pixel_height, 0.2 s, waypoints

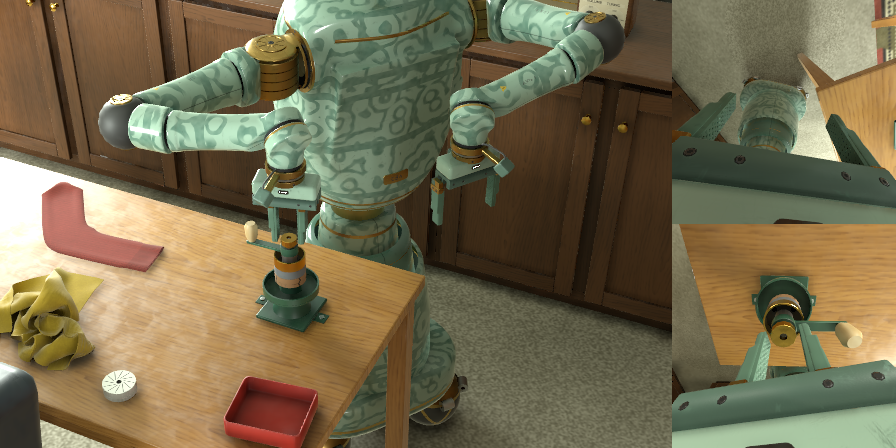R -93 1095 1477, 0 100 0, -98 0 19, 36. L 232 1128 1604, 0 100 1, -87 0 -49, 110. Camera 1268, -1 59 81, 100 1 0

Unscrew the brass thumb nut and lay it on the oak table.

R288235171500500500499 L463207139
